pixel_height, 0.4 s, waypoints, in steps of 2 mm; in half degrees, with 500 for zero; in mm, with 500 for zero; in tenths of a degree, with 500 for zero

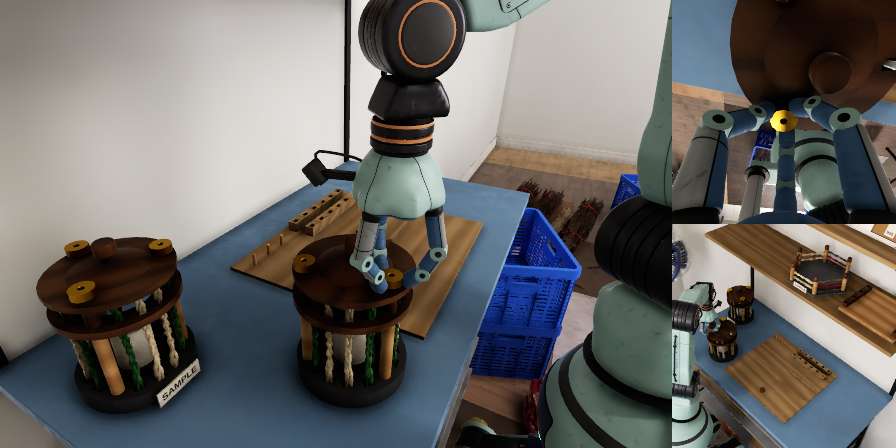R 63 268 384, 0 100 0, 74 0 68, 21, tips 0 -18 146, 17 4 146, -14 12 146. Base. Camera 1258, 0 47 88, 100 0 0

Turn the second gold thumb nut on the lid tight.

R390274495500535500511t500494500i504506501m494500500 B500500500
